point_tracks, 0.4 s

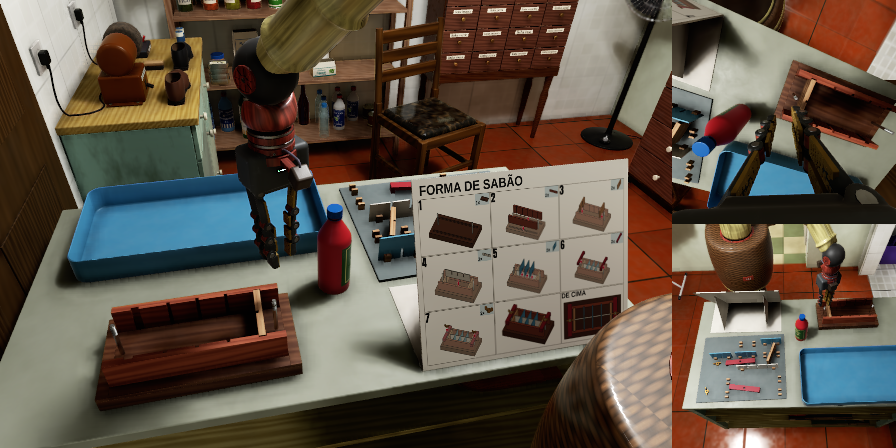R -89 36 763, -1 81 58, -82 33 -47, 25. Base. Camera 678, 1 -79 -61
0: (273.5, 179.8, 0.693)
1: (290.8, 240.9, 0.774)
2: (265.9, 250.9, 0.752)
base: (0.000, 0.000, 0.000)

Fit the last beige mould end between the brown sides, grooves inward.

0: (292.2, 155.9, 0.689)
1: (307.6, 218.2, 0.772)
2: (288.7, 231.8, 0.743)
